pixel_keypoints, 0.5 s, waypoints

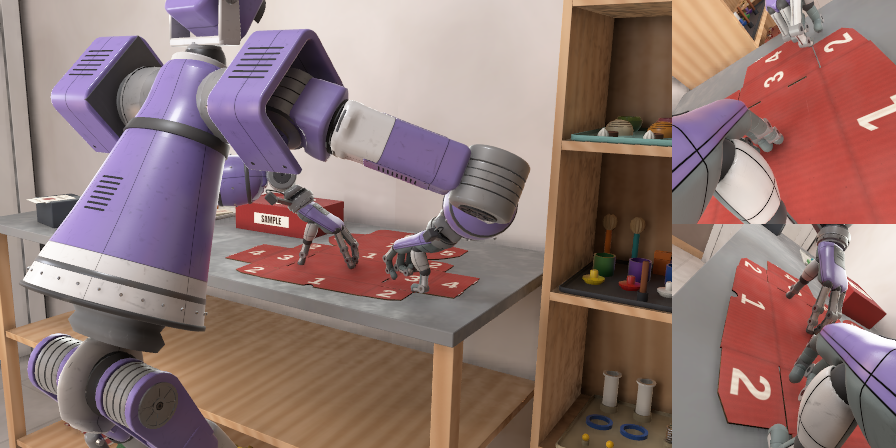R 137 127 1388, -12 94 33, -61 -33 72, 29, tips 16 17 107, 16 77 108, 6 44 75, -10 40 66. L -21 87 1566, 3 98 21, -96 -3 28, 96, tips 15 14 122, 21 -106 124, 4 -106 125, -13 -107 122. Base. Camera 433, 1 -98 -21

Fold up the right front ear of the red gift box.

R577512500575600503560588500t500500500i500500500m500500500r500500500 L486488503464563503512566502t499497501m499499501 B500500500
